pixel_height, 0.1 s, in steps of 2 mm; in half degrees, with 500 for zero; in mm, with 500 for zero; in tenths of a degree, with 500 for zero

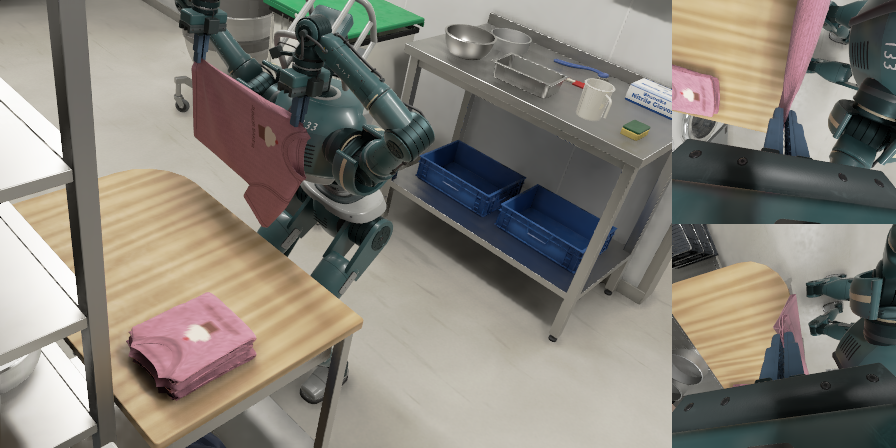R -249 722 1668, -7 100 -7, 72 10 69, 4. L 14 722 1393, -6 100 -5, 72 7 69, 4. Base. Camera 1892, 8 58 81, 99 -14 0

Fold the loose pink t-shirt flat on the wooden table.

R197060581500500500498 L295123581500500500497 B500500500
